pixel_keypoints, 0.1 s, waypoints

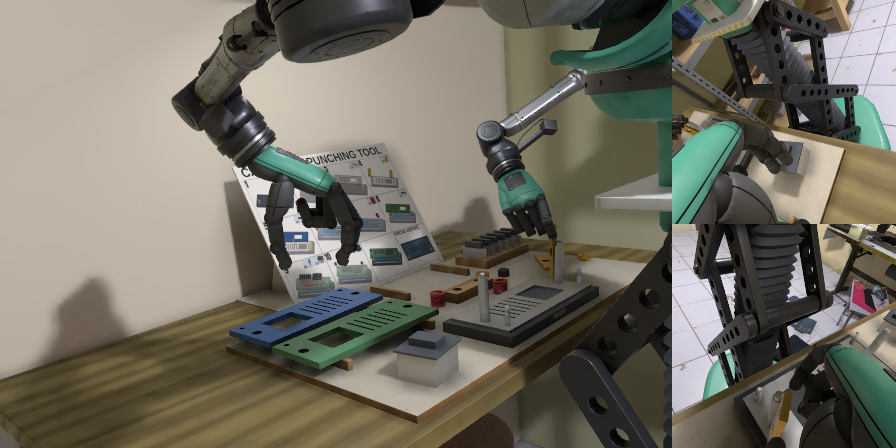R 386 23 1135, 49 87 9, -19 20 -96, 30, tips 16 16 107, 16 78 108, 6 43 74, -10 40 66, -22 39 60. L -27 37 761, 8 98 18, -99 10 -5, 52, tips 15 -13 124, 24 -81 126, 6 -81 125, -10 -40 66, -21 -39 59. Base. Camera 1178, -9 -98 -18

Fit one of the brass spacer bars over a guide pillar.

R684431499713514498717522502t500502500i500498500m500501500r500500500l500500500 L468395501446550501510540500t500500501i500500500m500500500r500500500l500500500 B500500500
